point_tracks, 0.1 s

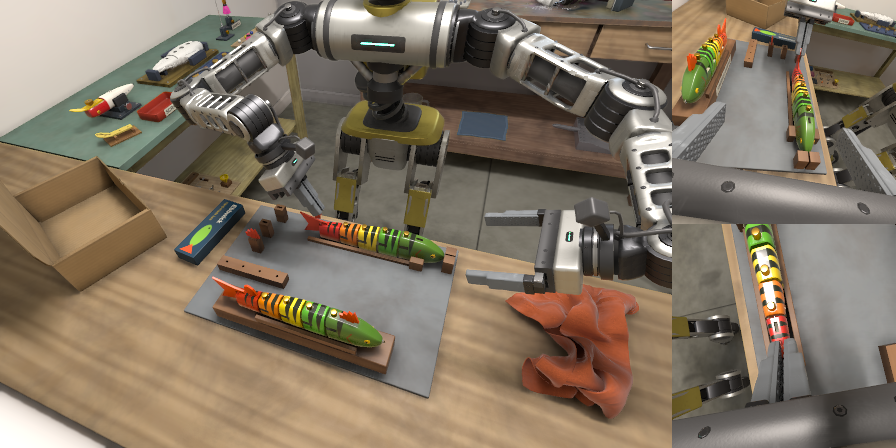R -39 -32 721, 51 71 49, -36 69 -62, 3. L 221 33 540, -79 -1 61, 46 -67 59, 110. Base. Camera 595, -7 -69 -72
0: (279.7, 158.5, 0.662)
1: (317.3, 202.9, 0.728)
2: (312.7, 210.6, 0.714)
10: (582.1, 249.7, 0.467)
11: (493.4, 216.6, 0.578)
12: (474.1, 278.8, 0.502)
base: (0.000, 0.000, 0.000)

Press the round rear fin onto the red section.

0: (296.3, 162.3, 0.664)
1: (332.1, 206.7, 0.729)
2: (328.4, 213.5, 0.716)
10: (582.2, 249.5, 0.466)
11: (493.4, 216.4, 0.578)
12: (474.1, 278.6, 0.502)
